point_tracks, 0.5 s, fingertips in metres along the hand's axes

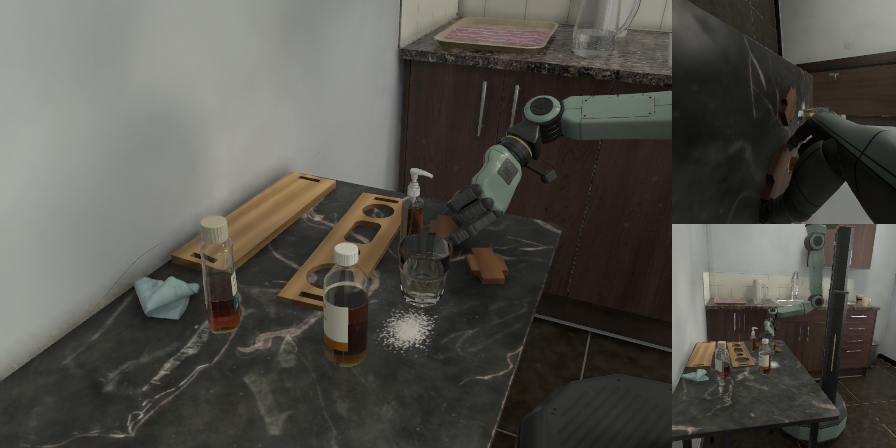R 212 3 1113, -70 55 45, -19 47 -86, 60, tips 20 2 149, 20 110 150, 8 53 81, -13 49 72. Base. Camera 548, 0 -88 -47
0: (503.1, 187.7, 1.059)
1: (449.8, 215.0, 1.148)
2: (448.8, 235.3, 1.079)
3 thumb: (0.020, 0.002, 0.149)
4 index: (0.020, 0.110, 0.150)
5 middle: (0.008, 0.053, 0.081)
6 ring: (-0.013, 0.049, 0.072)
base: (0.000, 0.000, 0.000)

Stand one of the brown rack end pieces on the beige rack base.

0: (503.7, 177.2, 1.054)
1: (450.1, 207.5, 1.136)
2: (449.4, 223.6, 1.079)
3 thumb: (0.022, 0.043, 0.145)
4 index: (0.023, 0.070, 0.146)
5 middle: (0.008, 0.054, 0.077)
6 ring: (-0.014, 0.050, 0.068)
